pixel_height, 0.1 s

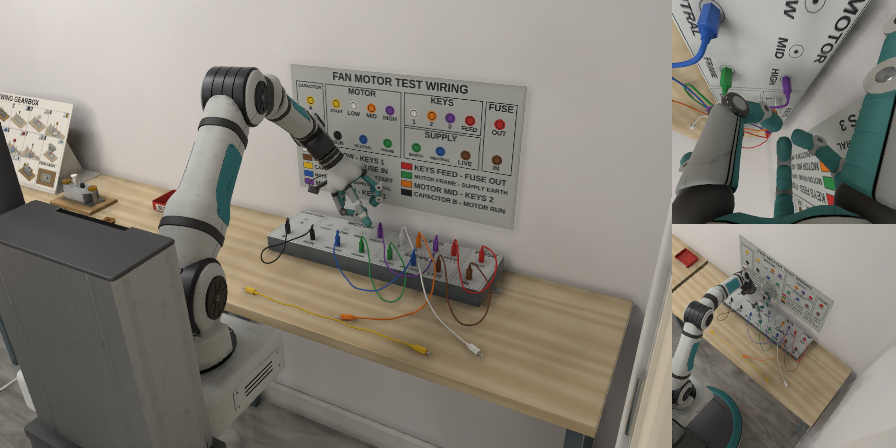R 55 682 1379, 58 81 -9, 79 -52 32, 17, tips 0 -16 132, 121 -44 119, 10 14 132, -10 13 133, -113 -37 129. Base. Camera 814, -2 46 89, 100 5 0

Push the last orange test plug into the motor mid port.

R369207138500495516499t500500500i494506509m500500500r499500500l500500500
